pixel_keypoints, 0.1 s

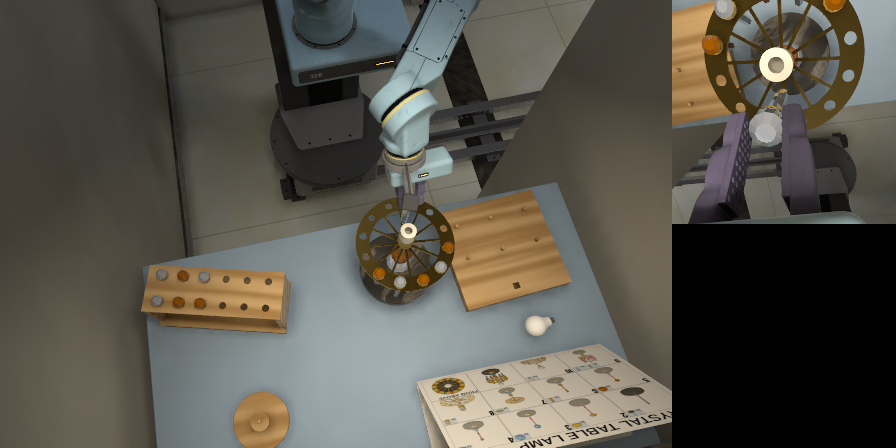R 120 -41 901, 11 68 72, -97 24 -8, 21. Base. Camera 1947, -2 -35 -94

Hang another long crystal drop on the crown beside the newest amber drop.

R597383498601463497591467499 B500500500
